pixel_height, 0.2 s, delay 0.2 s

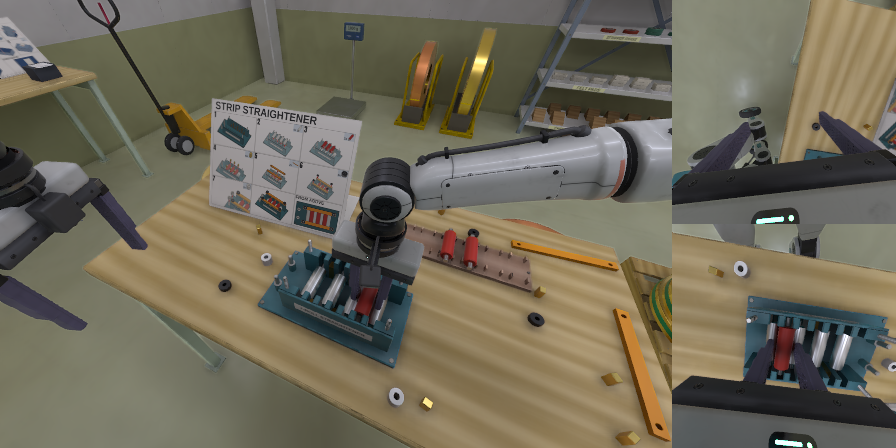R 60 451 245, -1 100 0, -91 -1 40, 38. L -348 339 216, 0 100 0, 9 0 100, 128. Base. Camera 518, 0 72 70, 100 0 0

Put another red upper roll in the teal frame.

R367294074500500500505 L107277179 B500500500
